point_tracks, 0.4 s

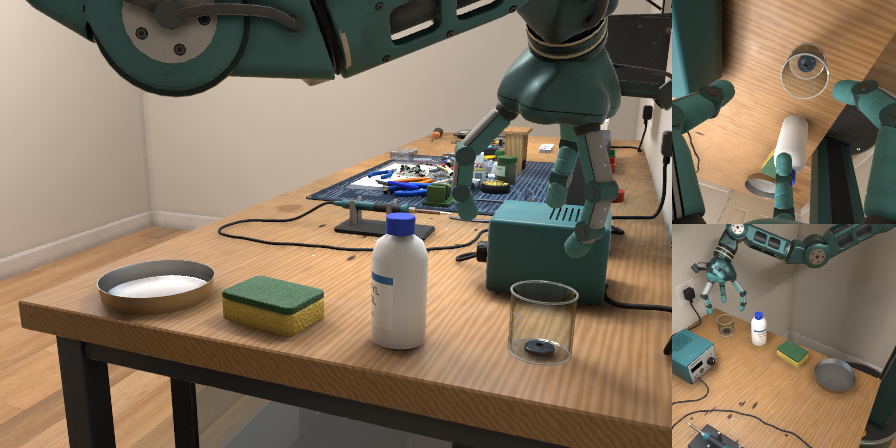R 181 -10 583, -6 90 43, -61 31 -73, 99, tips 0 -58 152, 50 29 152, -50 29 152. Camera 270, 0 -97 -25
0: (560.2, 81.2, 0.532)
1: (555.6, 193.7, 0.627)
2: (505.7, 232.3, 0.540)
3: (0.000, -0.058, 0.152)
4: (0.050, 0.029, 0.152)
5: (-0.050, 0.029, 0.152)

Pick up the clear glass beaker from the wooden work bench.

0: (576.6, 110.5, 0.521)
1: (574.6, 220.5, 0.615)
2: (512.5, 260.7, 0.536)
